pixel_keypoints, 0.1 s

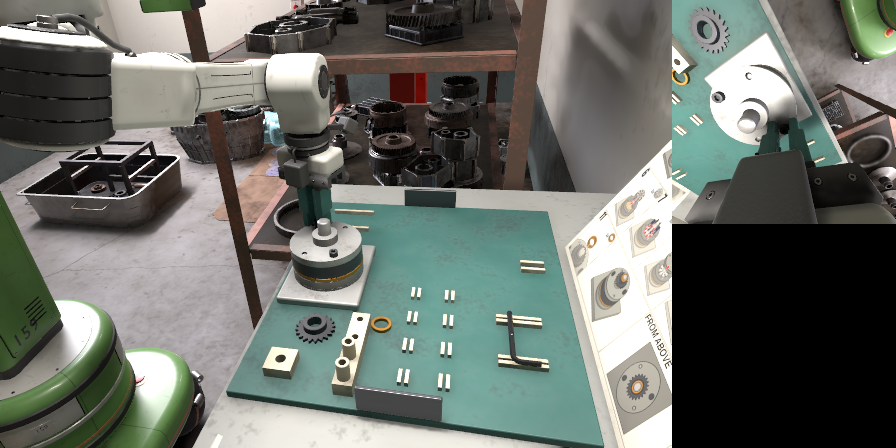R -30 -9 809, 9 85 52, -83 -23 51, 17. Base. Camera 507, -8 -85 -52

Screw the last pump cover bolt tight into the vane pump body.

R472389500486492505476489495 B500500500
